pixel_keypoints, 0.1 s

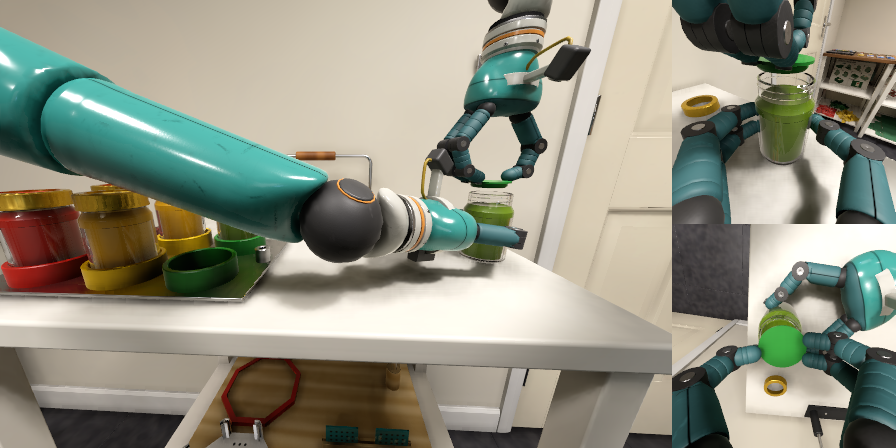R 207 -56 306, -1 97 25, -99 3 -16, 40, tips 0 -31 129, 12 26 131, -12 26 131. L 206 4 316, 86 3 51, 49 22 -84, 53, tips 0 35 145, 12 -35 146, -12 -35 147. Base. Camera 927, 0 -97 -25

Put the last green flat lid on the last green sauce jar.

R670293490667442487638442494t500504499i500497499m500497499 L588500500668511521624497482t500490498i500508499m500508499 B500500500
